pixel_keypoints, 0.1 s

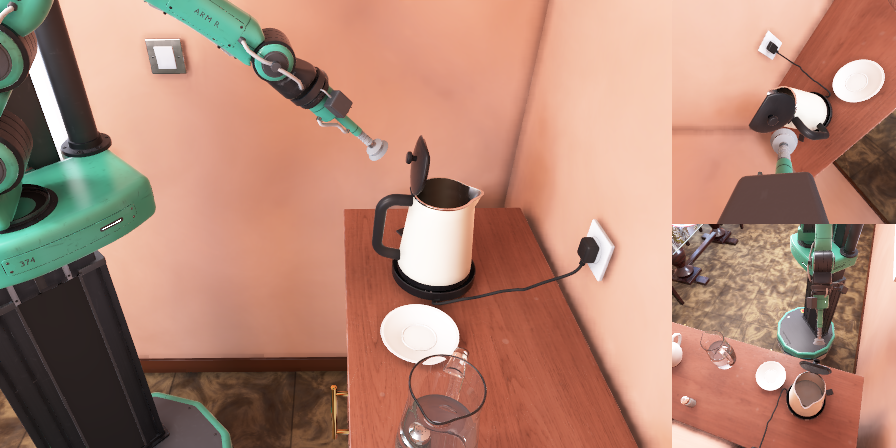R 79 -137 992, 65 46 60, -48 87 -13, 40. Camera 795, -1 -80 -60

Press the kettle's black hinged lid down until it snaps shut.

R510338498561372494546414496
